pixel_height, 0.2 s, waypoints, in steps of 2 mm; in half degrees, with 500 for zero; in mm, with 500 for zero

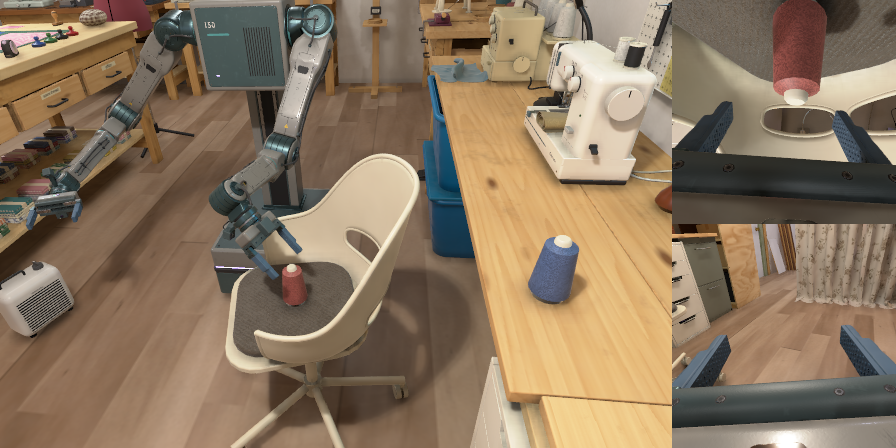R -871 679 1075, 29 7 -95, -96 -2 -29, 110. L -154 672 841, 63 71 -32, 45 0 89, 100. Camera 1275, -2 56 83, 100 4 0

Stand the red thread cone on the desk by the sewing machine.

R051220298500500500500 L291271283500500500501
